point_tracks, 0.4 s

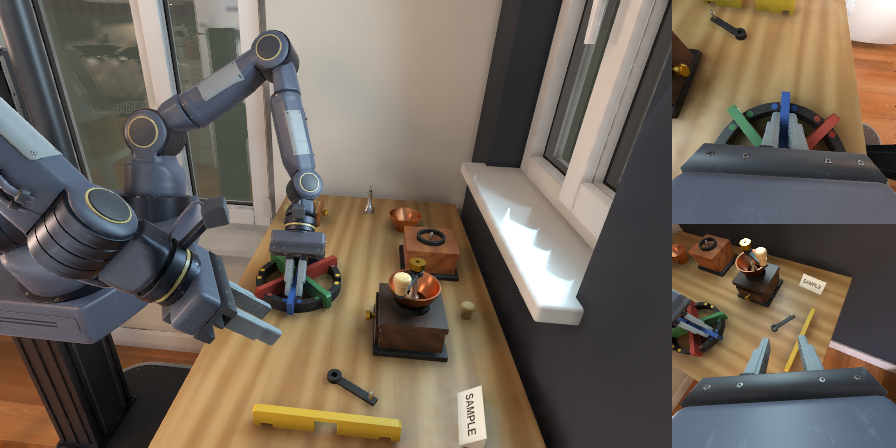R -90 121 496, 64 51 58, 38 44 -81, 40. L -86 136 807, -8 96 -26, -100 -6 7, 11. Base. Camera 529, 3 -88 -47
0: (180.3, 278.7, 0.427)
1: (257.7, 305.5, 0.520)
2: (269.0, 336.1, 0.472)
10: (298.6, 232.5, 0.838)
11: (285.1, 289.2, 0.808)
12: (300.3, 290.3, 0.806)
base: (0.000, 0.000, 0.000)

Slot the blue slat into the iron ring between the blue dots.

0: (180.4, 279.1, 0.427)
1: (257.7, 305.9, 0.520)
2: (269.1, 336.6, 0.471)
10: (298.3, 233.6, 0.838)
11: (281.3, 290.0, 0.809)
12: (303.8, 291.6, 0.806)
